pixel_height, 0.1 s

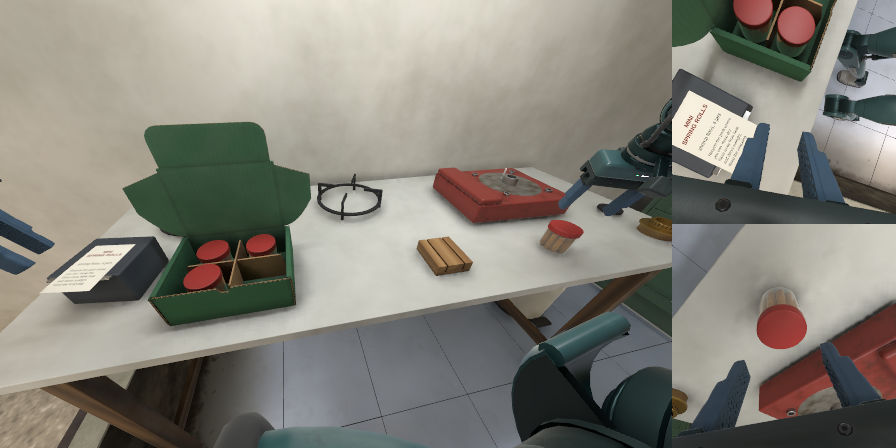R 533 245 408, 11 94 33, -94 -1 33, 67. L -392 195 209, 36 92 12, 33 -1 -94, 28. Base. Head -19 36. Camera 373, 0 58 81, 100 0 0

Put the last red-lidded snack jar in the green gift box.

R584208120500500500500 L025252178 B500500500
